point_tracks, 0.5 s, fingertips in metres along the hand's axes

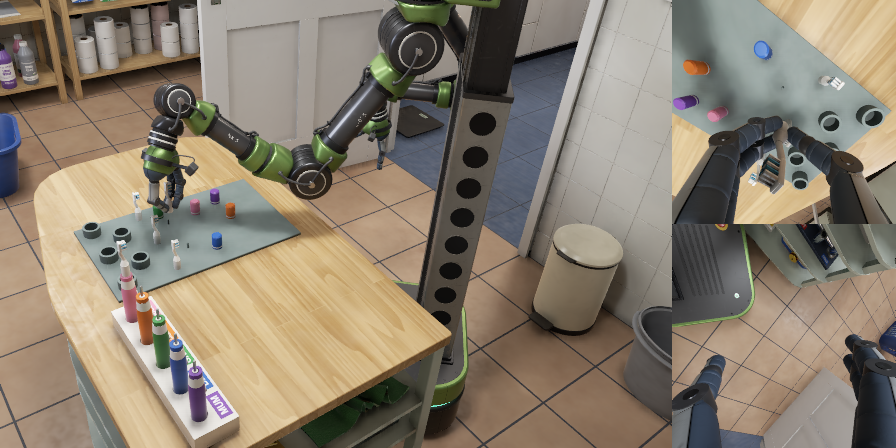R 73 -215 2070, -42 70 57, -90 -41 -16, 126, tips 0 -75 146, 12 74 147, -12 74 147. L -375 -45 1469, -4 76 64, -41 58 -71, 4, tips 0 10 145, 12 -10 147, -12 -11 147. Base. Camera 1806, 6 -80 -59
0: (375.7, 124.3, 2.001)
1: (378.9, 164.3, 2.082)
2: (337.3, 144.6, 2.058)
3 thumb: (0.000, -0.075, 0.146)
4 index: (0.012, 0.074, 0.147)
5 middle: (-0.012, 0.074, 0.147)
10: (159.7, 158.1, 1.392)
11: (163.6, 205.6, 1.461)
12: (169.9, 199.7, 1.478)
13 thumb: (0.000, 0.010, 0.145)
14 index: (0.012, -0.010, 0.147)
15 middle: (-0.012, -0.011, 0.147)
base: (0.000, 0.000, 0.000)

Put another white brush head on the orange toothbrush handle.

0: (375.6, 124.3, 2.001)
1: (378.8, 164.3, 2.082)
2: (337.2, 144.6, 2.058)
10: (155.9, 168.7, 1.256)
11: (161.0, 220.3, 1.326)
12: (166.9, 214.7, 1.340)
13 thumb: (0.000, 0.003, 0.142)
14 index: (0.012, -0.003, 0.144)
15 middle: (-0.012, -0.004, 0.144)
